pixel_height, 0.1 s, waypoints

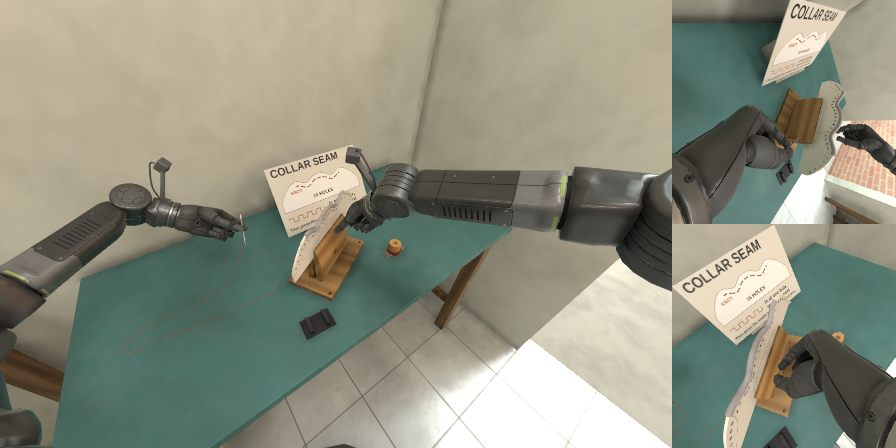R 4 391 448, -66 75 4, 41 32 86, 1, tips 15 35 124, 16 58 125, 6 43 74, -10 41 66, -22 39 59. L -241 382 440, 93 18 -33, -15 -62 -77, 0, tips 15 -40 125, 16 -53 126, 6 -44 71, -10 -41 63, -21 -39 57. Base. Head 14 35. Camera 579, -1 65 76, 100 2 0

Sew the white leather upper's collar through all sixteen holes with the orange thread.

R340226189500500500501t500501500i499501500m500500500r500500500l500500500 L262221195497491473500t500495498i500505498m500500500r500500500l500500501 B500500500 E497501
